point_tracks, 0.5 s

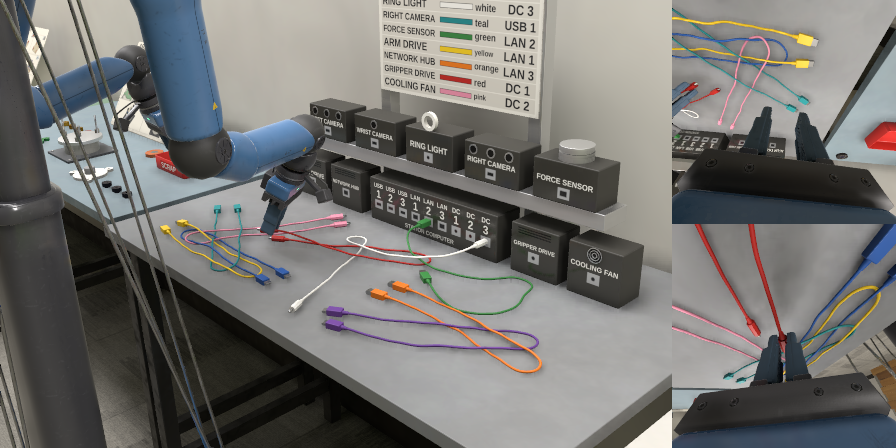R -135 4 1602, -34 80 50, -36 38 -85, 11. L -338 -150 1689, 34 79 52, -54 -29 79, 34. Base. Camera 654, -5 -93 -38
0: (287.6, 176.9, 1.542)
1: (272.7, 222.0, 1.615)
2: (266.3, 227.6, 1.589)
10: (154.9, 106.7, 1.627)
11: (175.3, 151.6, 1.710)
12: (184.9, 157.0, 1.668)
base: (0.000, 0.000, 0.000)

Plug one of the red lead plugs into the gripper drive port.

0: (312.3, 150.1, 1.491)
1: (301.7, 197.2, 1.570)
2: (294.9, 200.1, 1.556)
10: (154.8, 106.7, 1.626)
11: (175.2, 151.6, 1.710)
12: (184.8, 157.0, 1.667)
